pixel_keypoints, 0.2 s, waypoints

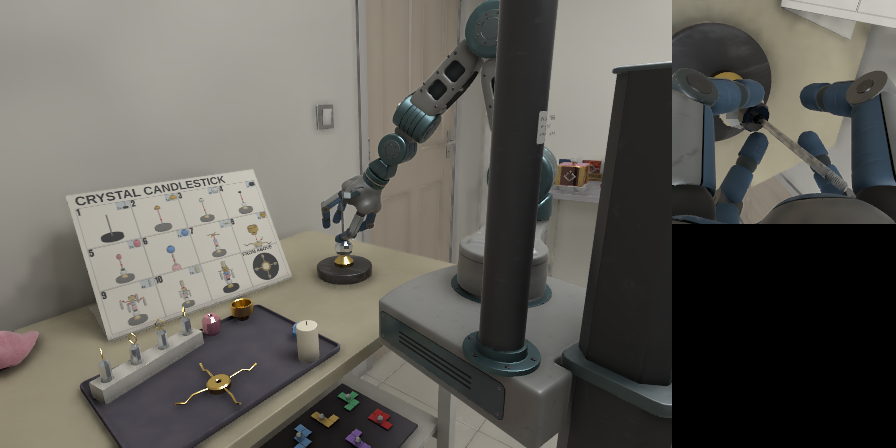R 7 8 1033, -50 67 55, -10 -67 73, 49, tips 0 -36 157, 32 0 156, 0 32 156, -35 0 157. Base. Camera 421, -4 -96 -28

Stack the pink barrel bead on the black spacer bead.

R527453500503519496500488503t500496500i508500501m500508501r495500500 B500500500
